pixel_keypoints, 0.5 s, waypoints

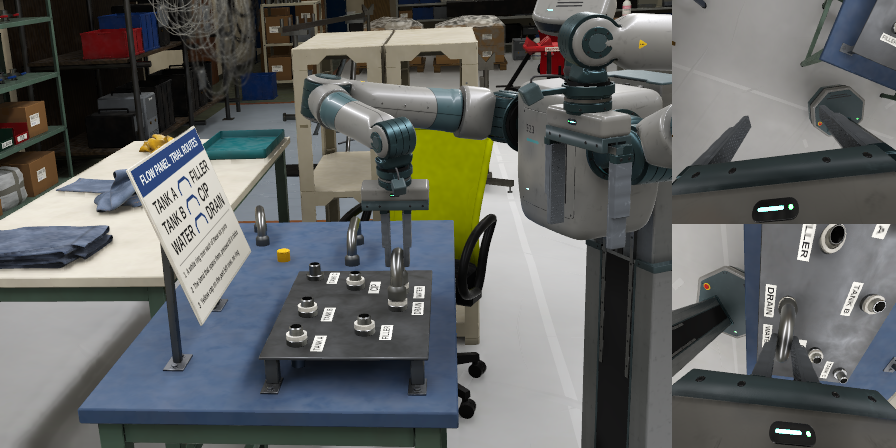R 123 71 1809, 6 90 43, -99 1 12, 25. L 349 4 1271, 5 96 28, -36 -24 90, 128. Base. Camera 725, -5 -96 -28

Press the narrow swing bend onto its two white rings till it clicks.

R558482503565562504555563502 L747378500715485500778523500 B500500500
